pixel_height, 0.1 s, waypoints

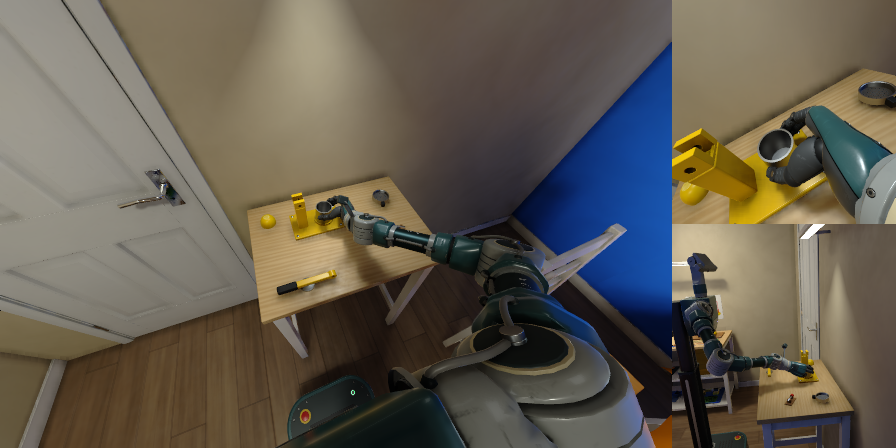R -39 594 535, -77 56 30, 37 1 93, 52, tips 16 10 124, 24 76 126, 7 76 125, -10 42 56, -22 42 51. Camera 651, 0 78 62, 100 0 0

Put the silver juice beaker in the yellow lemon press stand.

R324209058500500500485t500519499i499490498m500492498r500500500l501499501
